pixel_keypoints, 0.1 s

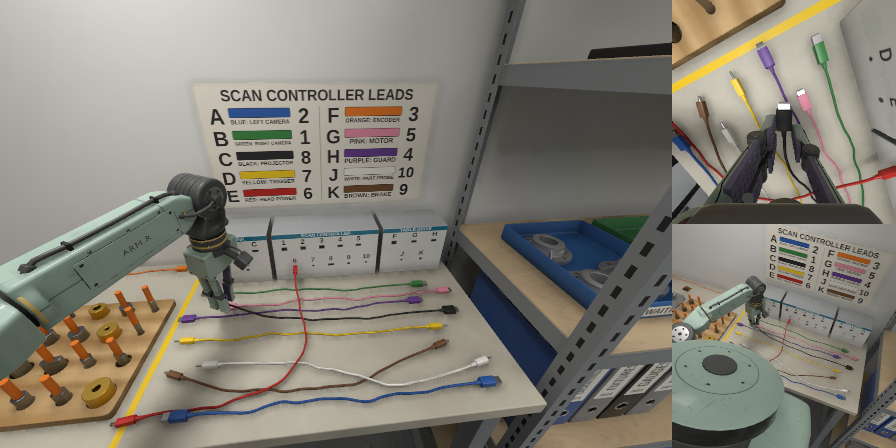R -244 162 573, -3 86 51, 34 -47 82, 19. Base. Camera 489, 0 -87 -49

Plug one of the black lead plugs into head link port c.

R382529509389599525397591494 B500500500
